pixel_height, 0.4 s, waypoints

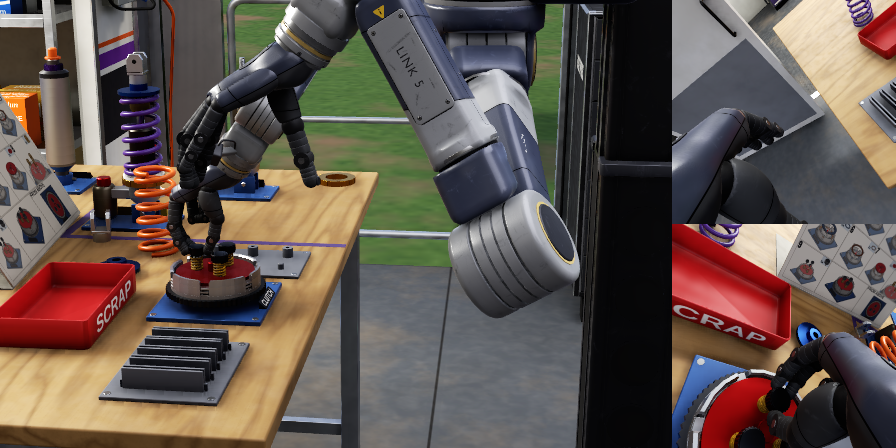R -211 513 1595, 0 100 0, -91 0 42, 17, tips 13 31 123, 24 64 125, 6 62 124, -10 40 64, -21 39 58. L -86 275 1088, 0 100 0, 99 0 -15, 96, tips 15 12 123, 21 -106 124, 4 -106 125, -13 -107 122, -28 -104 102. Base. Camera 603, 0 29 96, 100 1 0

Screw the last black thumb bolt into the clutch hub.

R196245091501603500485t505522492i498488496m500492497r500500496l501500497 L251174328 B500500500
